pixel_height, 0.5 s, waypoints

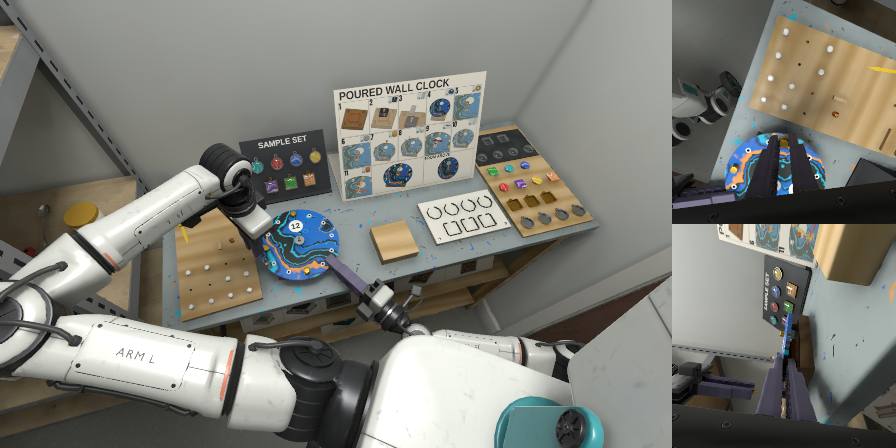R 16 702 328, -72 0 69, 0 100 0, 6. L -156 632 329, -1 100 0, -72 0 69, 15. Base. Camera 744, 3 85 53, 100 -4 0

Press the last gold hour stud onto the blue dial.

R330261042500500500494 L317227104500500499485 B500500500
